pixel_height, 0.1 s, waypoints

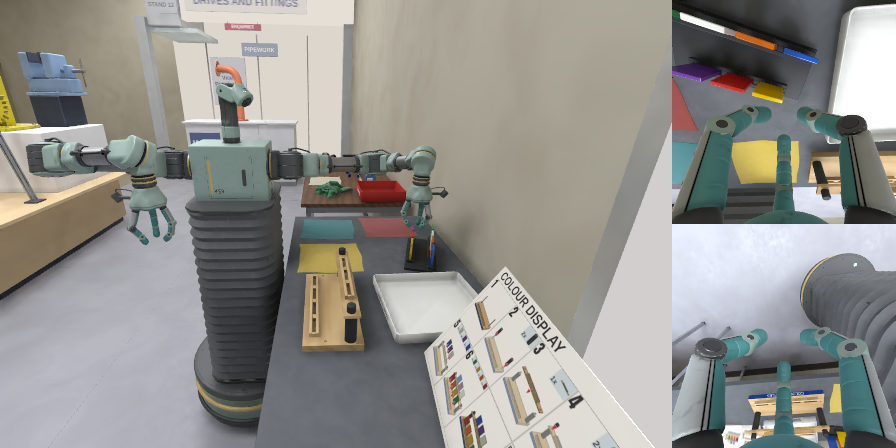R -513 387 862, 1 100 0, 56 0 83, 44, tips 0 -30 146, 26 15 147, -26 15 146. L 306 440 1131, 0 100 0, 53 0 -85, 35, tips 0 26 147, 22 -13 147, -22 -13 146. Base. Camera 617, 1 37 93, 100 -1 0

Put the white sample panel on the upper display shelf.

R155235229501500501501t500500500i500500500m499501500 L423221165500469500499t500500500i500500500m499500501 B500500500
